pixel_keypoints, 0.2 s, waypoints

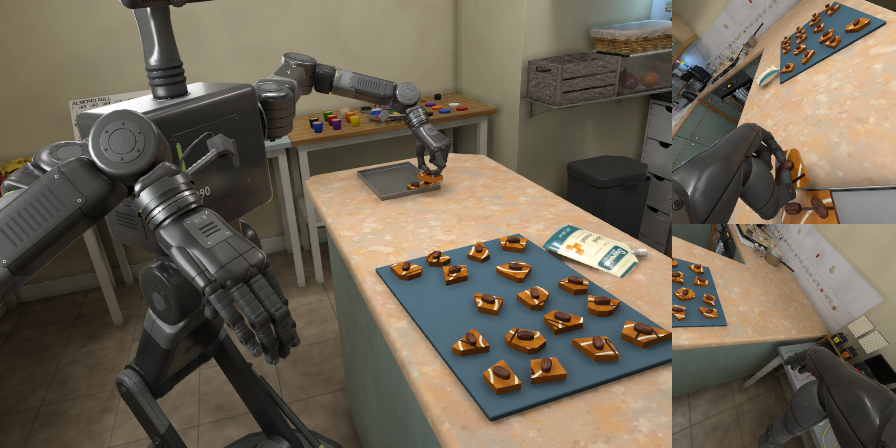R -97 110 561, 10 90 42, 81 17 -56, 96, tips 15 -12 123, 21 106 124, 4 106 125, -13 107 122, -28 104 102. L 262 -135 1391, 10 90 41, -59 -28 76, 3, tips 18 -33 107, 18 -57 108, 7 -45 63, -10 -43 56, -22 -42 51. Base. Camera 1458, -10 -90 -42

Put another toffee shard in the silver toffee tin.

R391502500376627500451671500 L586354545586415542589416546t500493496i501509495r500500500l500500500 B500500500
